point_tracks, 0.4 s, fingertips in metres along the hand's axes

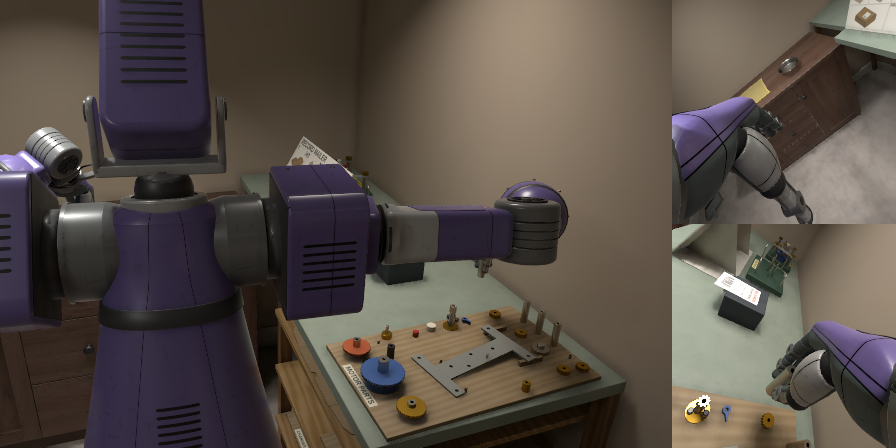R 339 94 1263, -4 90 44, -10 -44 89, 6, tips 15 36 124, 24 59 126, 6 55 124, -10 43 56. L -513 13 1134, -4 92 40, 27 39 -88, 96, tips 15 12 123, 21 -106 124, 4 -106 125, -13 -107 122. Base. Camera 725, 4 -92 -39
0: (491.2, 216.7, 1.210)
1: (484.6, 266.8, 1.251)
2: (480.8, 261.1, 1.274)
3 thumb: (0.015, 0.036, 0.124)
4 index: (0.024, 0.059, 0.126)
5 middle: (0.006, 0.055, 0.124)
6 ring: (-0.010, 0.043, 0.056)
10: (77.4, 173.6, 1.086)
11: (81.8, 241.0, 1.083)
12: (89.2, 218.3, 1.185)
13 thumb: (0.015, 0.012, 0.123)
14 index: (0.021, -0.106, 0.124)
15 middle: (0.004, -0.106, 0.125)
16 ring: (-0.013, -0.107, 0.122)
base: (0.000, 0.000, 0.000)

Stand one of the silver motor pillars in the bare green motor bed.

0: (490.8, 216.6, 1.212)
1: (483.8, 266.0, 1.256)
2: (480.9, 261.6, 1.273)
3 thumb: (0.018, 0.050, 0.119)
4 index: (0.021, 0.047, 0.122)
5 middle: (0.006, 0.053, 0.124)
10: (77.5, 173.7, 1.088)
11: (81.9, 241.0, 1.084)
12: (89.3, 218.5, 1.187)
base: (0.083, 0.007, -0.006)
